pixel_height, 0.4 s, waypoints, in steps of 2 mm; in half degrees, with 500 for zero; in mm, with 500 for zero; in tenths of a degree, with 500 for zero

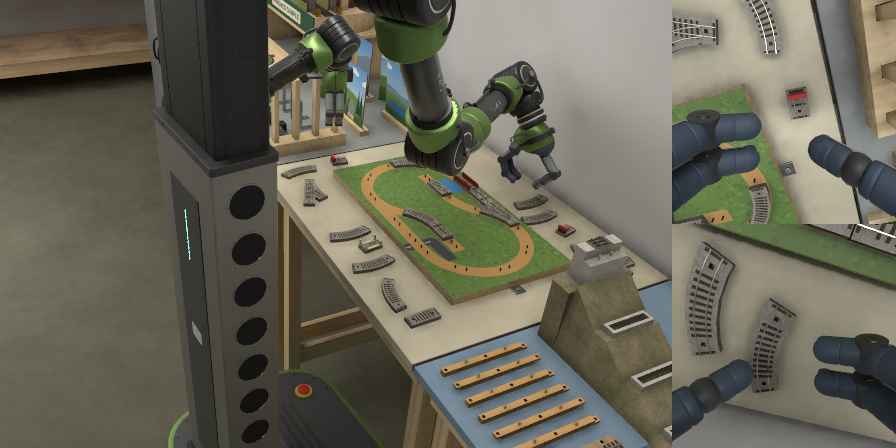R 463 760 1329, 1 100 -1, -74 2 68, 36, tips 0 -27 129, 12 26 131, -12 26 131. L 21 688 1476, 0 100 0, -5 0 100, 28, tips 0 23 130, 12 -22 131, -12 -22 131. Base. Camera 1663, 2 55 83, 100 -4 0

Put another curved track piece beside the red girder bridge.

R533193439500534499501t500500500i500500500m500500500 L332120487500500500501t500500500i500500500m500500500 B500500500
